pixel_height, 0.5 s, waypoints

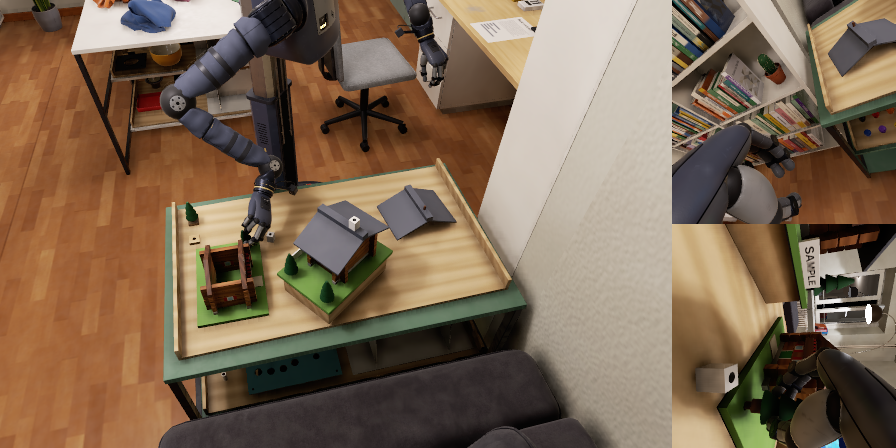R -266 1076 918, -60 71 -36, 39 -14 -91, 21, tips 15 28 124, 24 62 125, 7 65 125, -10 43 55, -22 42 51. L 327 927 1528, 0 100 0, -57 0 82, 24, tips 15 -27 124, 24 -66 125, 6 -66 125, -10 -40 66, -21 -39 60. Base. Camera 1144, 0 74 67, 100 1 0

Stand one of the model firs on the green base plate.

R247238066496500503485t503519494i498491497m499489496r500500500l501500500 L428080217500500500501t500500500r500500500l501500499 B500500500
